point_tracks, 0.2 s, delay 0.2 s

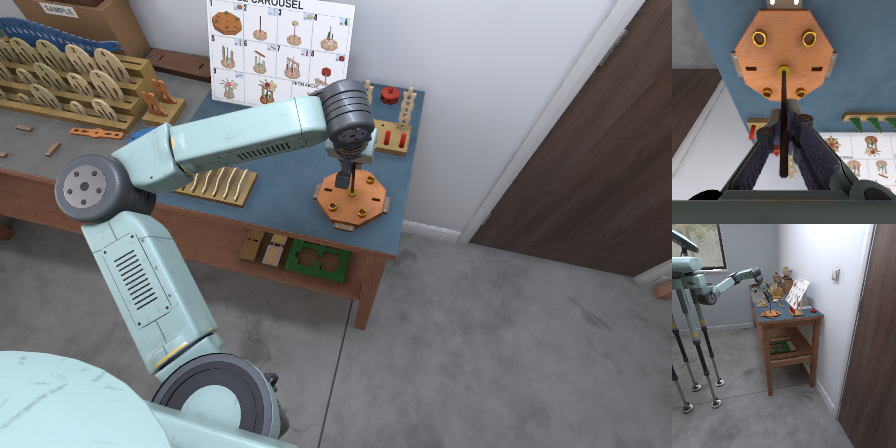R 40 -132 724, 10 11 99, -97 -21 12, 6. Base. Camera 1541, 0 -51 -86
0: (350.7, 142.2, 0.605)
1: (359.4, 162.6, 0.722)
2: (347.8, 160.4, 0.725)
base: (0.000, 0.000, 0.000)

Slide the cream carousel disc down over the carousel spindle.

0: (350.7, 142.3, 0.605)
1: (363.5, 163.4, 0.721)
2: (343.8, 159.6, 0.726)
